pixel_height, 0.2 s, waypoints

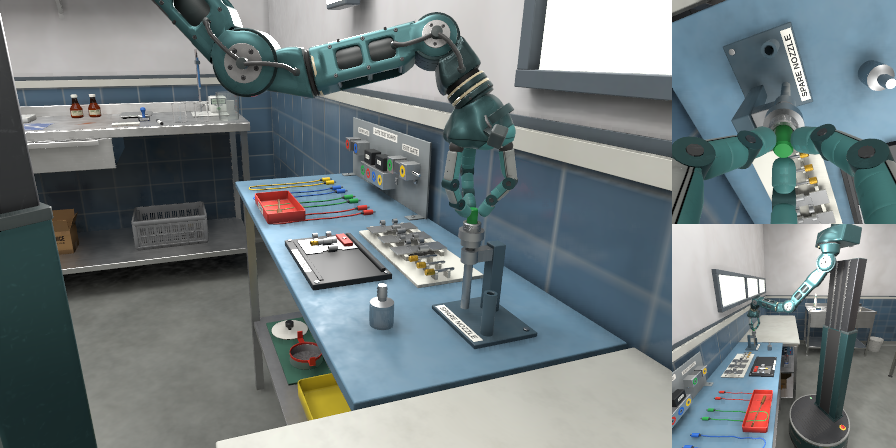R 205 215 711, 2 100 2, -86 1 51, 15, tips 0 -16 152, 13 8 153, -15 8 153. Base. Camera 406, 0 32 95, 100 0 0

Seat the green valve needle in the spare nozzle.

R469187218500500500523t500487500i512507500m489506500 B500500500
